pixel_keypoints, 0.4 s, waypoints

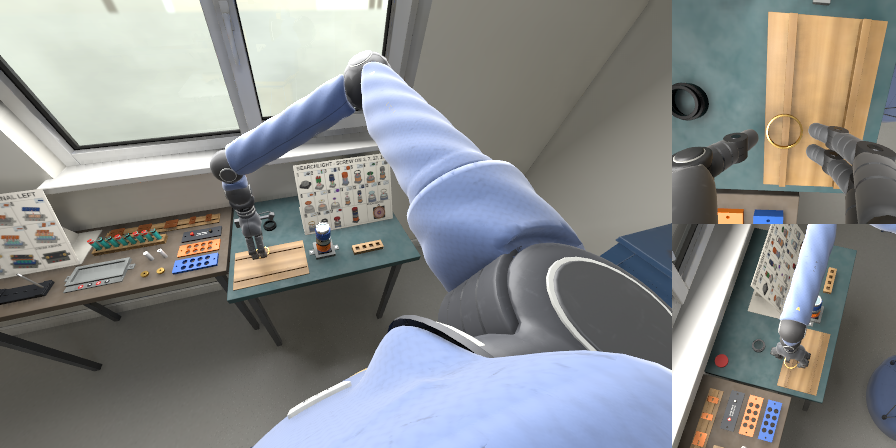R -300 86 884, 1 70 71, 25 69 -68, 64, tips 0 -45 176, 15 41 178, -15 41 178. Head -35 46. Camera 757, 0 -69 -72

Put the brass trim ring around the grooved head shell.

R415502505423523500424543509t500501500i500501500m500501500 E501500
